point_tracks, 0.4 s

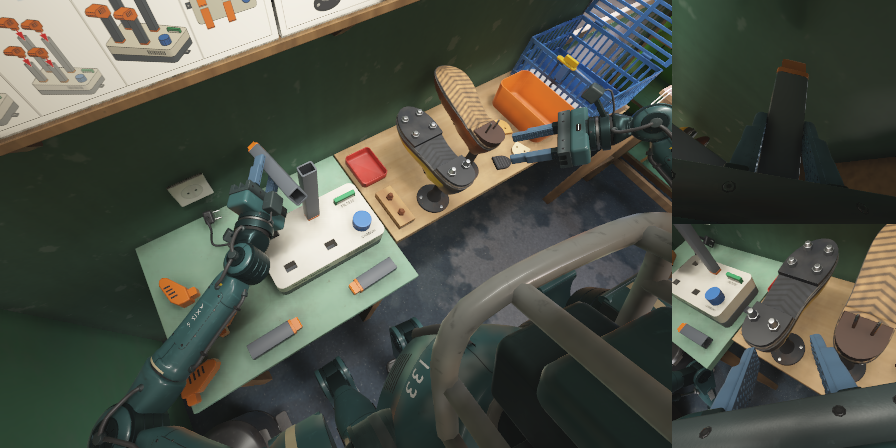R 392 -165 693, -76 5 65, 31 -85 42, 52. L -140 -114 652, 6 -88 48, -48 -44 -76, 34. Base. Camera 797, 2 -43 -90
0: (587.7, 133.6, 0.615)
1: (515.9, 159.4, 0.678)
2: (518.1, 134.3, 0.709)
10: (255.4, 218.1, 0.595)
11: (257.0, 158.6, 0.631)
12: (274.2, 174.0, 0.672)
base: (0.000, 0.000, 0.000)

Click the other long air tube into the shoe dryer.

0: (587.7, 133.5, 0.615)
1: (516.0, 159.4, 0.678)
2: (518.1, 134.2, 0.709)
10: (261.9, 219.1, 0.558)
11: (252.0, 173.0, 0.630)
12: (271.9, 178.4, 0.647)
